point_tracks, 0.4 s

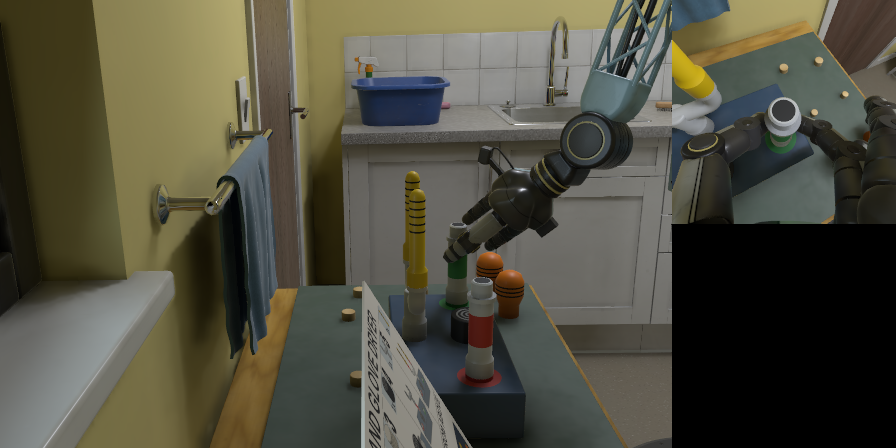R 209 38 1188, -61 57 56, 50 -27 82, 24, tips 0 -27 175, 30 99 175, 0 21 177, -30 102 174. Camera 577, -3 -96 -29
0: (514.6, 203.8, 1.121)
1: (455.9, 249.9, 1.170)
2: (465.5, 241.9, 1.206)
3: (0.000, -0.027, 0.175)
4: (0.030, 0.099, 0.175)
5: (0.000, 0.021, 0.177)
6: (-0.030, 0.102, 0.174)

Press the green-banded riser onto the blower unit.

0: (514.7, 205.9, 1.122)
1: (455.6, 251.9, 1.170)
2: (465.6, 243.5, 1.208)
3: (0.000, -0.028, 0.175)
5: (0.000, 0.022, 0.177)
6: (-0.030, 0.103, 0.174)
